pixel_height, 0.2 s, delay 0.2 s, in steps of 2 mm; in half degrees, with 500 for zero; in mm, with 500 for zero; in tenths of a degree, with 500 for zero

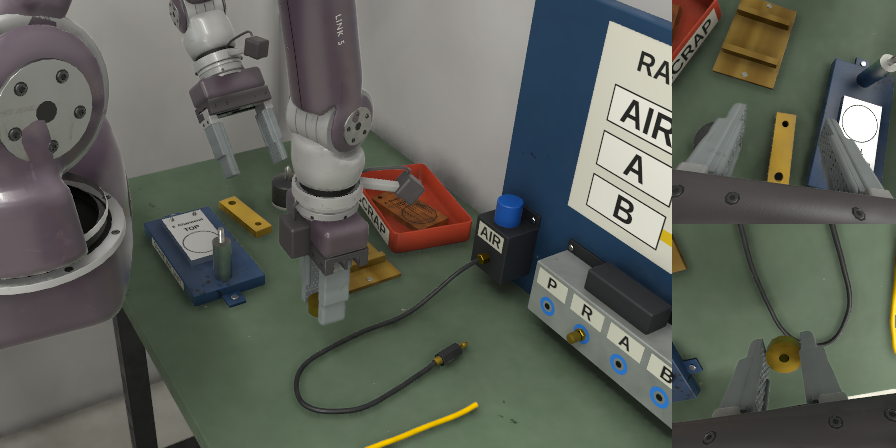R 5 552 684, 0 100 1, 46 1 -89, 30. L -93 544 975, 38 78 -50, -79 -1 -61, 67. Base. Camera 1424, 2 55 83, 100 -3 0

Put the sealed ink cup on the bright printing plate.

R322299436500500500470 L288153433501491499501 B500500500
